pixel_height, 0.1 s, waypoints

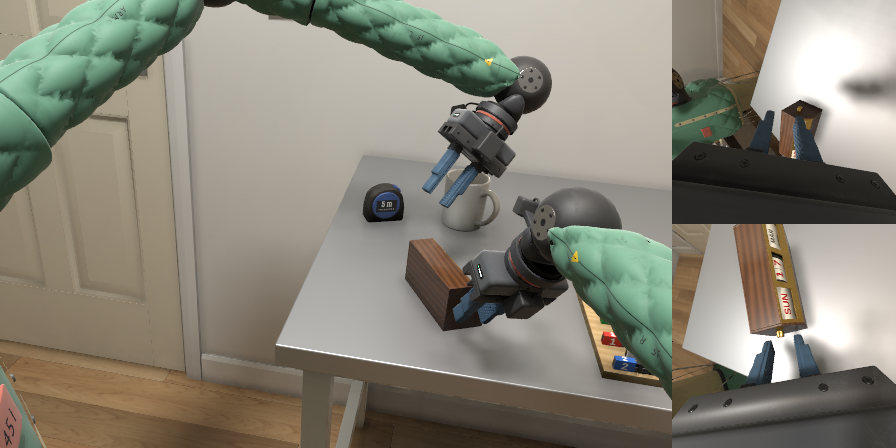R 207 451 666, -29 84 45, 94 18 28, 28. L 180 365 865, -57 75 -34, 78 62 6, 28. Camera 495, 2 44 90, 100 -5 0

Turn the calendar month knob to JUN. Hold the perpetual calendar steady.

R473312043511500487500 L440217091501480513500
